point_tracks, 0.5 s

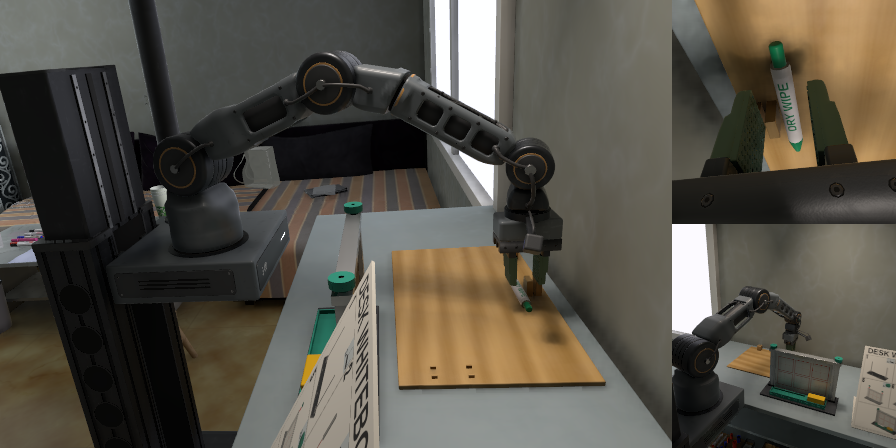R 315 83 833, 9 94 33, -99 6 10, 34. Base. Camera 446, -9 -94 -33
0: (526.5, 204.4, 0.793)
1: (540.6, 272.2, 0.830)
2: (507.2, 273.8, 0.835)
base: (0.000, 0.000, 0.000)

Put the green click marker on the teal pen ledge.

0: (525.8, 227.5, 0.812)
1: (538.8, 292.8, 0.849)
2: (508.0, 294.2, 0.854)
